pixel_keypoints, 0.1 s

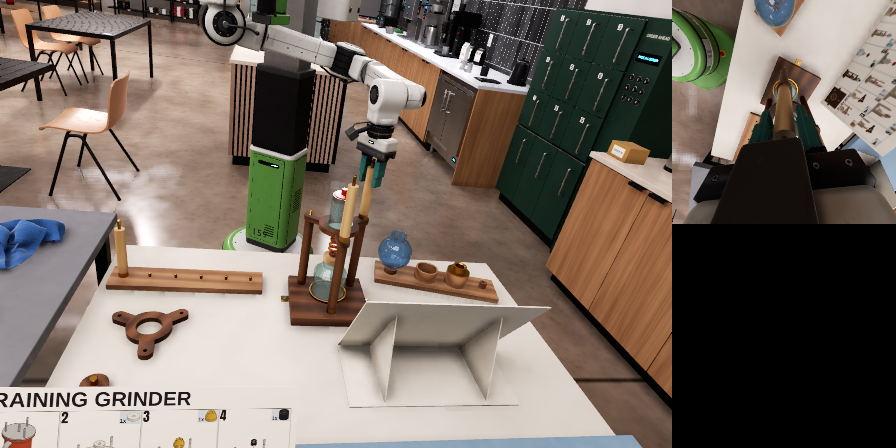R 91 -119 1201, -14 87 47, 68 43 -59, 35. Base. Camera 818, 15 -87 -47

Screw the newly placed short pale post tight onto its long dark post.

R541368500524429492542436508
